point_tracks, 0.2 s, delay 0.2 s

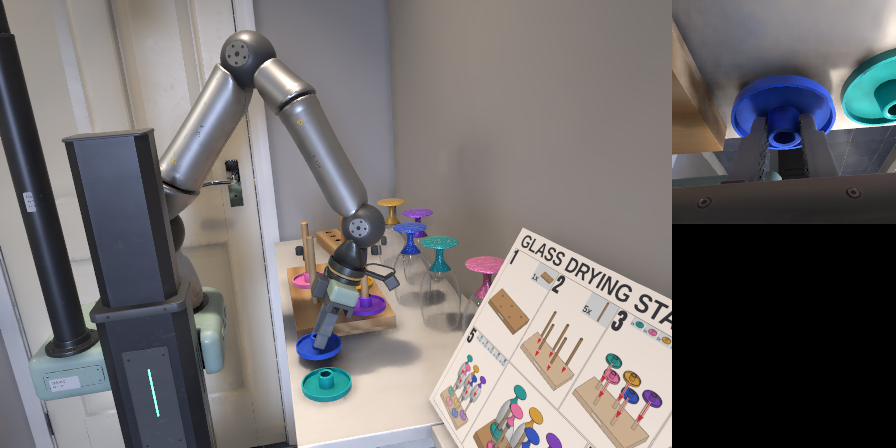R -30 207 888, -35 92 20, 15 27 -95, 25. Base. Camera 489, -8 -96 -28
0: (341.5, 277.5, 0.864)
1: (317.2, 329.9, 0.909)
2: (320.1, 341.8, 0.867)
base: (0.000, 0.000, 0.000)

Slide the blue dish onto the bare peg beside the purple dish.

0: (337.9, 231.8, 0.846)
1: (314.0, 290.4, 0.880)
2: (315.3, 294.8, 0.861)
